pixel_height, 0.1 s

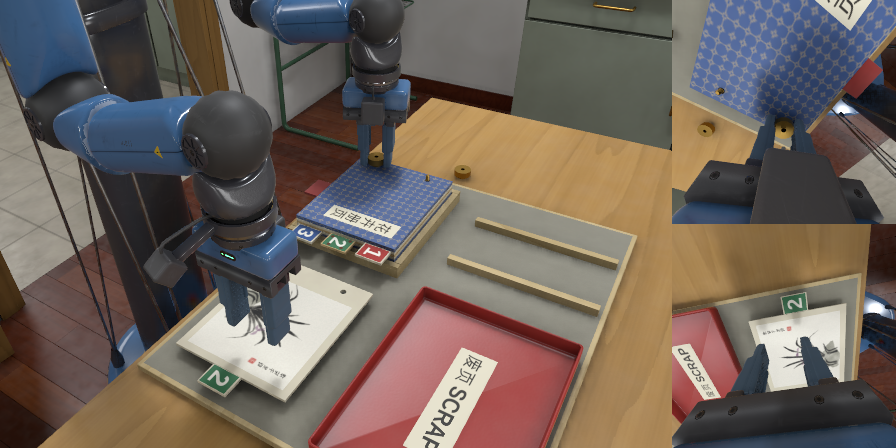R -102 468 459, 0 100 0, -84 0 54, 45. L 46 491 835, 0 100 0, -98 0 20, 25. Base. Camera 558, -2 60 80, 100 4 0

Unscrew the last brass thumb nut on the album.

R257319090 L375155067500444500494 B500500500
